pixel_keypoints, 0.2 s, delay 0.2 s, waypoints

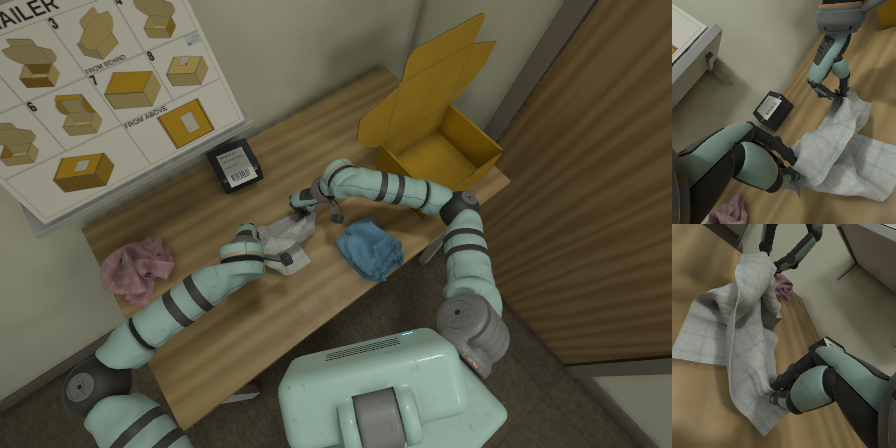R -88 -28 939, -3 42 91, -99 -12 3, 0, tips 11 33 104, 18 43 106, 3 42 105. L -191 55 823, -3 42 91, 32 87 -39, 0, tips 13 -31 104, 21 -42 104, 3 -41 105. Base. Camera 897, 3 -42 -91

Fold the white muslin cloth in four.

R464442439470480445463477447t504522490i498485493m501493496 L393515449407552455406540456t503479491i495510494m501506496 B500500500
